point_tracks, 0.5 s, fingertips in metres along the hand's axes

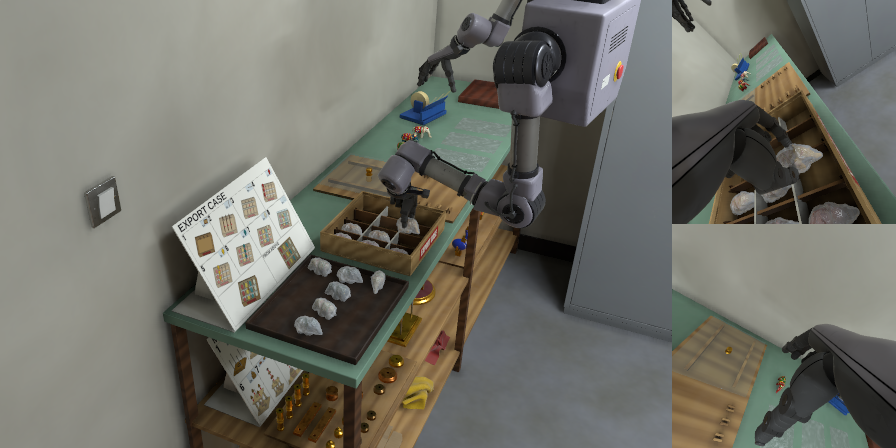R 324 -445 2178, 0 86 51, -81 -30 51, 96, tips 15 -12 123, 26 105 124, 5 106 125, -16 106 122, -40 102 103. L 200 -13 1913, -1 84 54, -34 50 -80, 15, tips 15 -26 124, 22 -66 125, 5 -45 63, -12 -43 56, -28 -40 51. Base. Camera 1081, 0 -86 -51
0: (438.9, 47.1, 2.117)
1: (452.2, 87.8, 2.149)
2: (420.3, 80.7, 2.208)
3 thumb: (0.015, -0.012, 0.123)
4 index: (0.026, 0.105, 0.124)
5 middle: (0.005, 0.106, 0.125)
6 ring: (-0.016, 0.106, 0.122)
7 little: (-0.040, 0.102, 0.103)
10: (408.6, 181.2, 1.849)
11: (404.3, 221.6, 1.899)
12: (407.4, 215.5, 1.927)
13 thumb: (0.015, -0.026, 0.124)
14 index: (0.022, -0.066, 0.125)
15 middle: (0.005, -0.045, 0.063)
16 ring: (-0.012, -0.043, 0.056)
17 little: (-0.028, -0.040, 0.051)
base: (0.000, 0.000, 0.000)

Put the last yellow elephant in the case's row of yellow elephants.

0: (438.9, 47.2, 2.117)
1: (452.2, 87.9, 2.149)
2: (420.3, 80.7, 2.208)
10: (407.2, 196.4, 1.872)
11: (403.6, 234.6, 1.928)
12: (405.4, 231.0, 1.944)
13 thumb: (0.019, -0.050, 0.117)
14 index: (0.020, -0.046, 0.117)
